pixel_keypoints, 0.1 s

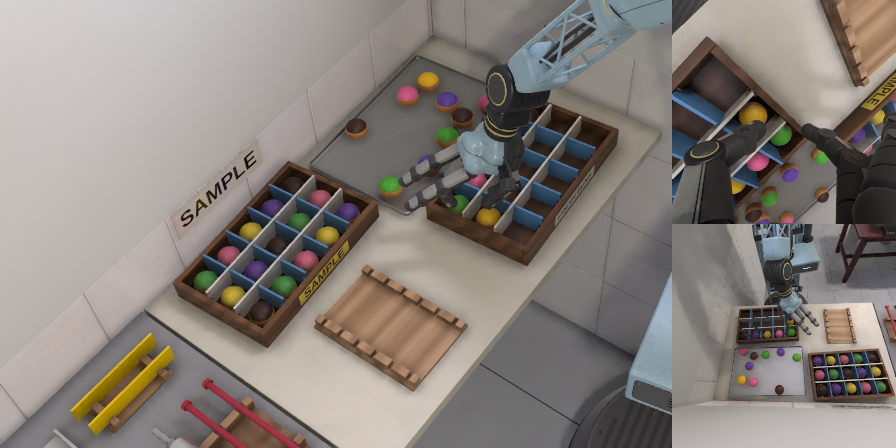R 251 -47 1837, -18 66 73, -97 -2 -23, 47, tips 0 -36 176, 30 124 157, 0 34 178, -30 124 157. Base. Camera 1508, -13 -63 -77

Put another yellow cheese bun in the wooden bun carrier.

R654398505654466506615465504t500492500i500500500m500508500r500500501
